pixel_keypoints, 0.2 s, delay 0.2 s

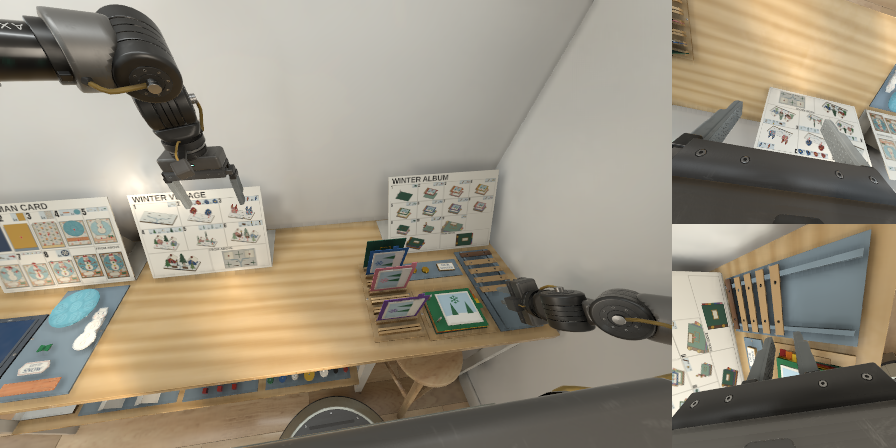R 512 217 680, 11 17 98, 25 95 -19, 27. L -282 -55 519, 0 70 72, -99 9 -9, 110. Base. Camera 714, 0 -70 -72

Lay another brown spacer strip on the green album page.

R684578576662582553670603534 L354392500349467500407460500 B500500500
